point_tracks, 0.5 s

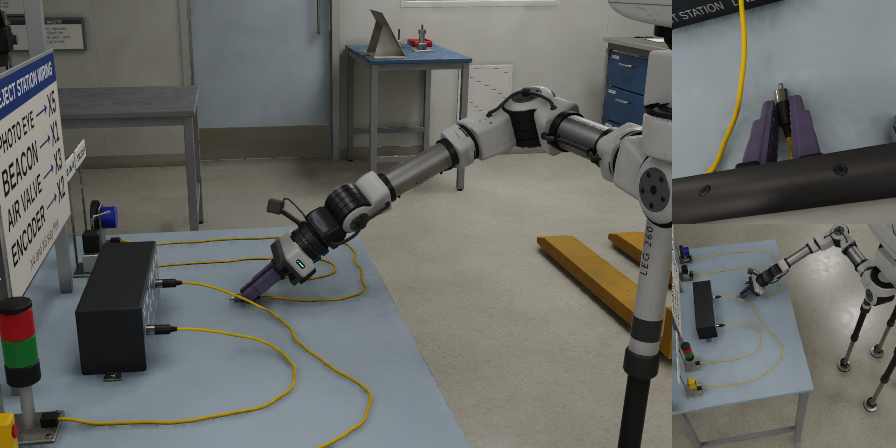R -148 118 1390, -76 64 7, -17 -29 94, 13. Base. Camera 549, 0 -95 -30
0: (301.4, 246.7, 1.382)
1: (248.7, 295.4, 1.374)
2: (247.5, 288.3, 1.405)
base: (0.000, 0.000, 0.000)

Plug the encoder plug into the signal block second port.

0: (291.8, 229.4, 1.357)
1: (237.8, 277.6, 1.356)
2: (237.2, 273.4, 1.374)
